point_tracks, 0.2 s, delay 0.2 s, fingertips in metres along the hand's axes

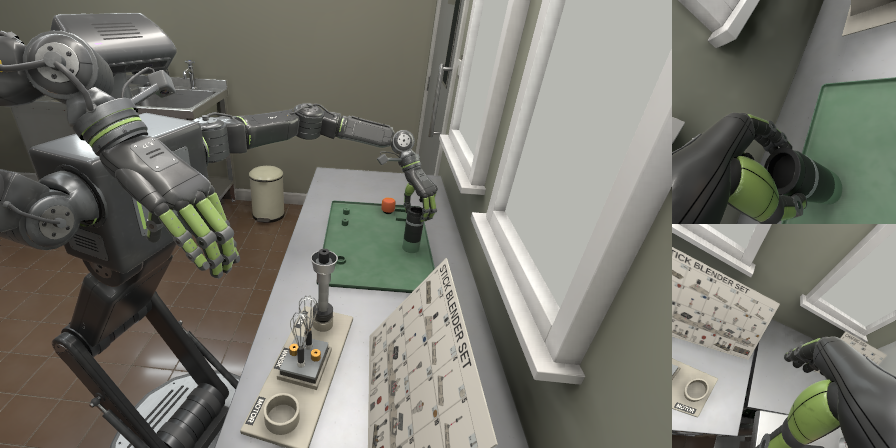R -181 26 490, -4 86 51, 92 23 -32, 96, tips 15 -12 123, 21 106 124, 4 106 125, -13 107 122, -28 104 102. L 248 -32 1221, -4 86 51, -63 -42 65, 48, tips 16 -15 124, 24 -77 125, 6 -78 125, -9 -40 62, -21 -40 56. Base. Camera 721, 3 -86 -51
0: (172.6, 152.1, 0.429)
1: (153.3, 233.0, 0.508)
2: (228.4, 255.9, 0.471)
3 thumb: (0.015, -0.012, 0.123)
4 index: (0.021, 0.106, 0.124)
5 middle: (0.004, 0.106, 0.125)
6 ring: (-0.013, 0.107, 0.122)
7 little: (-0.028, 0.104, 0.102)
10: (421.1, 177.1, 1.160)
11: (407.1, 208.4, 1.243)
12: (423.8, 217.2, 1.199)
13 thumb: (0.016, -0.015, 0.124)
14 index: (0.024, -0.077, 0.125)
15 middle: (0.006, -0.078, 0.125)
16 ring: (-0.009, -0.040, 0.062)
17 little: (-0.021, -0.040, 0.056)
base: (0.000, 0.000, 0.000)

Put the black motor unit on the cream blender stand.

0: (172.8, 152.0, 0.429)
1: (153.5, 232.9, 0.509)
2: (228.6, 255.8, 0.472)
10: (421.9, 174.3, 1.155)
11: (409.5, 206.8, 1.234)
12: (422.7, 213.6, 1.199)
13 thumb: (0.017, -0.035, 0.120)
14 index: (0.023, -0.065, 0.123)
15 middle: (0.006, -0.067, 0.122)
16 ring: (-0.009, -0.040, 0.058)
17 little: (-0.021, -0.039, 0.053)
